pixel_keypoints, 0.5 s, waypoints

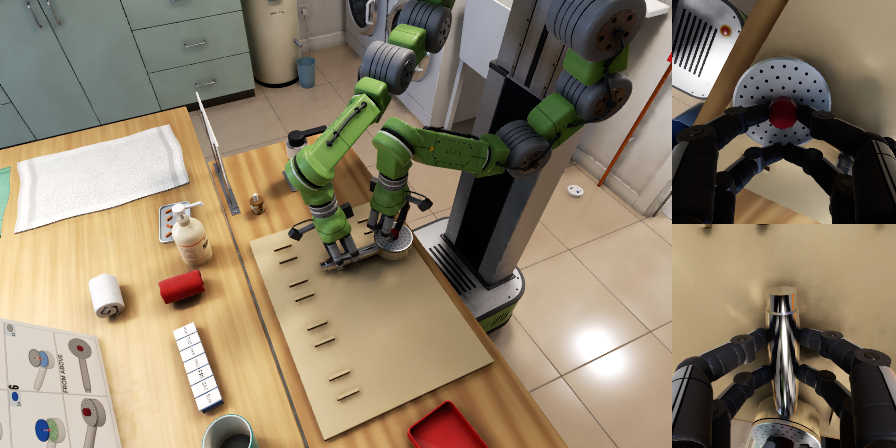R 17 75 991, 27 71 65, -37 -55 75, 21, tips 19 -19 146, 18 18 146, -18 18 146, -18 -17 146. L 118 11 1003, 1 66 75, -55 63 -55, 20, tips 18 17 147, 18 -19 146, -18 -6 142, -18 6 142. Camera 825, -2 -66 -75

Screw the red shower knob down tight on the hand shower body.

R492491500509553506504542494t500523489i499467481m499468483r499531484 L562446506551500518562502494t501485494i499523492m500508495r500491495
